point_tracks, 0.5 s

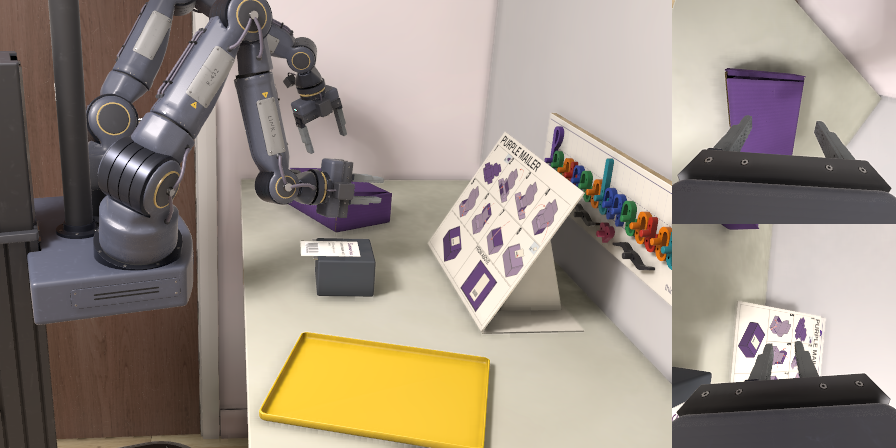R 80 -70 1634, 86 1 51, 11 -98 -17, 30. L -24 -209 1978, 25 82 51, 80 -47 38, 90. Base. Camera 1518, 4 -94 -35
0: (323.1, 186.6, 1.573)
1: (372.6, 200.8, 1.638)
2: (375.6, 176.5, 1.630)
10: (312.6, 94.2, 1.916)
11: (343.0, 128.8, 1.999)
12: (307.1, 148.1, 1.957)
base: (0.000, 0.000, 0.000)

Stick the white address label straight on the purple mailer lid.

0: (323.7, 185.8, 1.569)
1: (373.0, 201.3, 1.635)
2: (378.1, 177.7, 1.622)
10: (312.8, 94.0, 1.917)
11: (343.2, 128.5, 1.999)
12: (307.4, 147.9, 1.958)
